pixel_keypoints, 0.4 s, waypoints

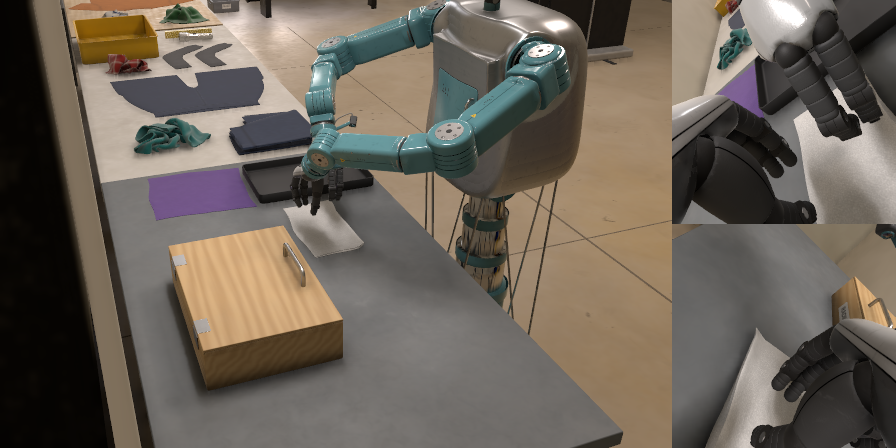R -6 -81 1800, 0 89 45, 16 44 -88, 35, tips 15 22 124, 21 72 125, 4 72 125. L -66 -45 1738, -2 86 51, 52 45 -73, 34, tips 15 -22 124, 21 -72 126, 4 -72 125. Base. Camera 1736, 0 -87 -48

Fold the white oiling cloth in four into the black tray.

R499404495495464495502476500t500500500 L466413519470486517464473516t500500500m500500500
